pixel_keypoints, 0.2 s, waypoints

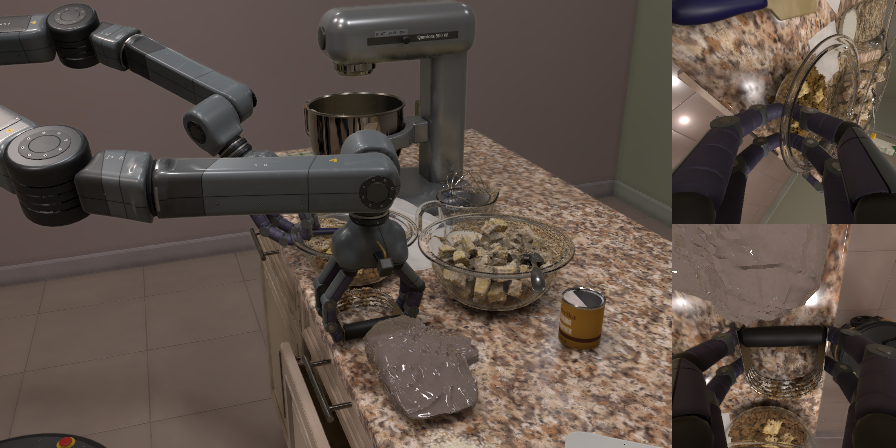R 52 149 1100, 2 89 46, -96 14 -23, 98, tips 22 -60 176, 22 57 176, -22 58 176, -22 -59 176. L -60 14 1297, 65 76 8, 68 -53 -51, 1, tips 22 12 175, 22 -8 175, -22 -8 175, -22 13 175. Camera 1509, -4 -92 -40

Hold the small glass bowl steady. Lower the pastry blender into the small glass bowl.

R532539500561629498500646501t500520499i500470497m500470497r500532497 L424436500470504500465511498t500484493i500524487m500525486r500474488
